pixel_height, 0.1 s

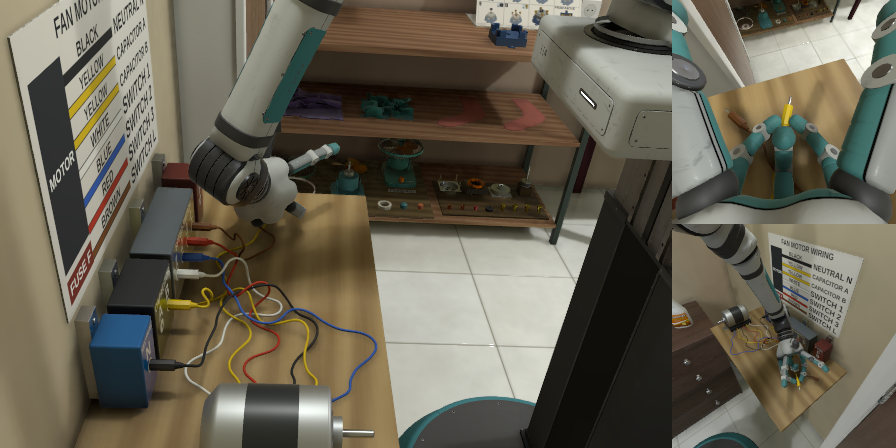R -55 522 894, 23 60 77, 42 65 -63, 87, tips 0 -119 127, 112 -36 129, 8 13 146, 12 -17 93, -13 -1 146. Base. Camera 556, 4 53 85, 100 -7 0

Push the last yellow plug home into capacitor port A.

R285196040501491499485t500500500i500500500m495495496r500500500l507503497
